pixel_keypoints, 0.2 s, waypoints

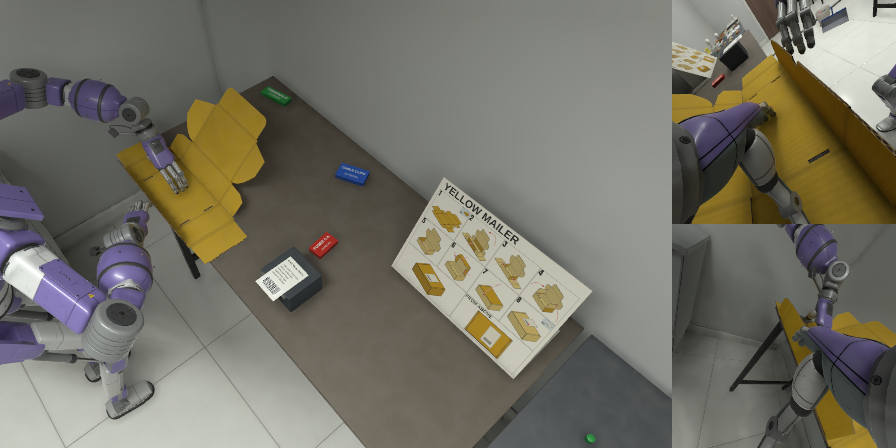R -546 35 1443, -3 43 90, -18 -89 42, 96, tips 15 -36 106, 21 130 107, 4 130 108, -15 135 102. L -539 -151 1615, -5 52 85, -66 -66 36, 96, tips 15 36 106, 22 -130 107, 2 -133 107, -13 -131 104. Base. Camera 2026, 0 -59 -81

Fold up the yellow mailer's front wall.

R292512487308565490303509487t500500501m500500501r499499501 L321395504318411503338448506t500500501i500500500m505513507r500500500 B500500500
